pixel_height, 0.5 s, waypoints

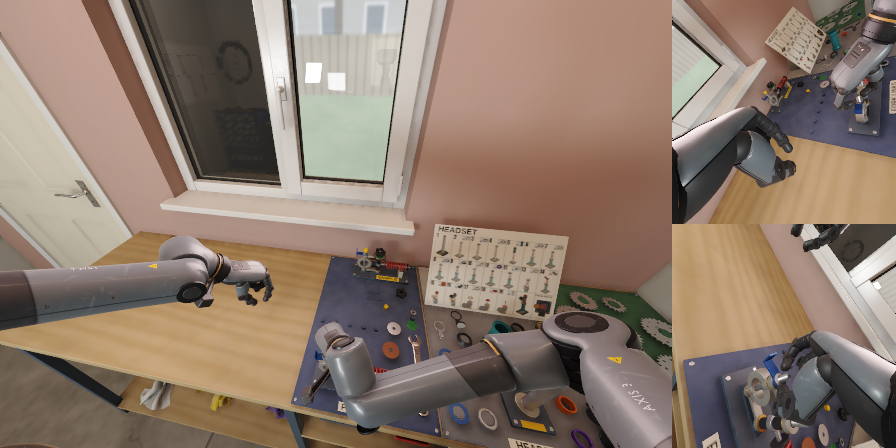R -12 619 280, 13 99 8, -44 -1 90, 9, tips 17 28 108, 26 64 109, 6 43 69, -13 41 61. L -201 498 366, 1 100 0, -78 1 -62, 3, tips 17 -32 123, 25 -60 125, 6 -44 75, -13 -40 66. Base. Camera 729, 0 58 81, 100 0 0

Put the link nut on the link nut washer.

R343339142500500500501t500499500i500500500m500500505r500499505 L258297232500501500499t500500500i500500500m500500500r500500500 B500500500
